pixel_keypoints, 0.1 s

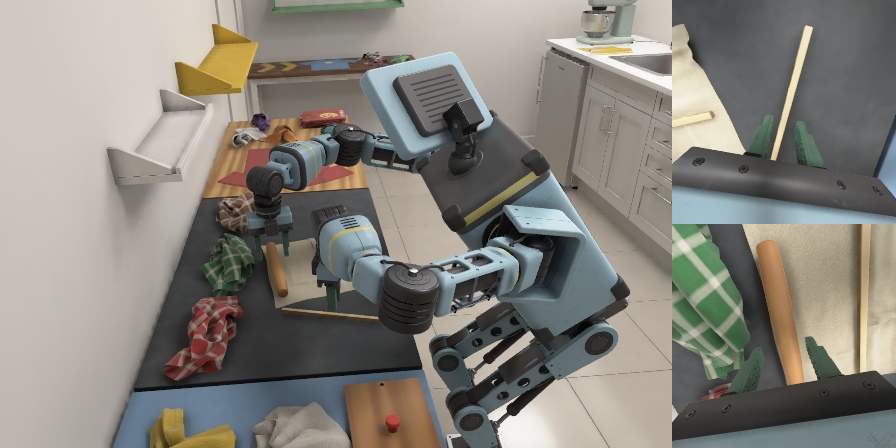R -167 77 1446, 4 87 48, 97 -16 20, 58. L -4 180 1278, 4 88 47, -20 46 -86, 30. Base. Camera 1600, -4 -88 -46

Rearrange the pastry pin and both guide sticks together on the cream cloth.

R432482501422546500451538500 L495548500495622500499605500 B500500500
